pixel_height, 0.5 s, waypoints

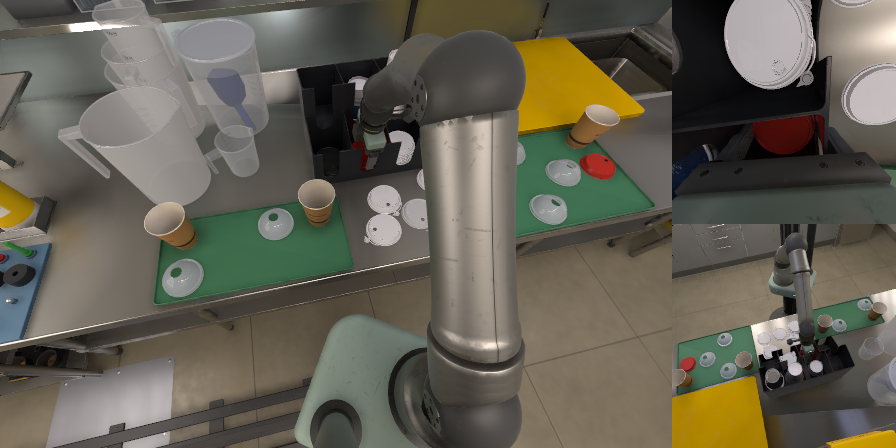R 86 605 588, -4 98 20, 20 21 -96, 88. Base. Head 20 60. Camera 672, 0 87 50, 100 0 0

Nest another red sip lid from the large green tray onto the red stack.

R365150065500500500510 B500500500
